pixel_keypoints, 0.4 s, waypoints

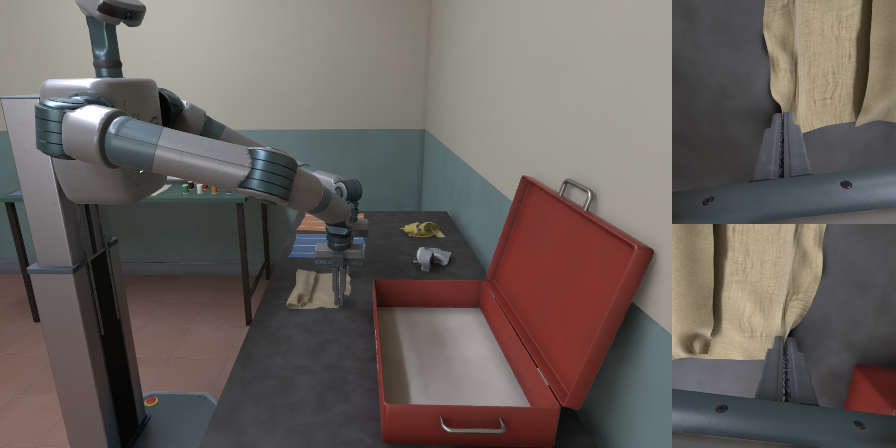R 9 215 1298, 0 94 35, 100 2 -7, 3. L 35 148 1480, -1 96 28, -100 0 -3, 2. Base. Camera 625, -1 -95 -31

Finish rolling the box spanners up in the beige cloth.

R500555500495611500506613500 L510514500508567500512567500 B500500500
